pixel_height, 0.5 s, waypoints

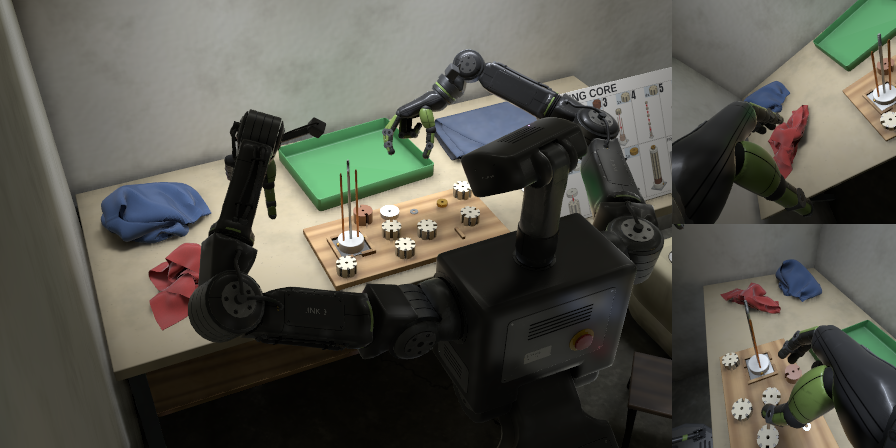R 120 949 1467, -16 83 -54, -95 2 30, 62, tips 15 8 124, 24 84 125, 6 86 125, -10 40 66, -22 39 59. L -171 853 1185, 0 100 0, 37 0 -93, 96, tips 15 12 123, 21 -106 124, 4 -106 125, -13 -107 122, -28 -104 102. Base. Camera 1180, -3 62 79, 100 4 0

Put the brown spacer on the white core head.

R361195090500501501496t500502500i500499500m500498500r500500501l500500500 L261194327 B500500500
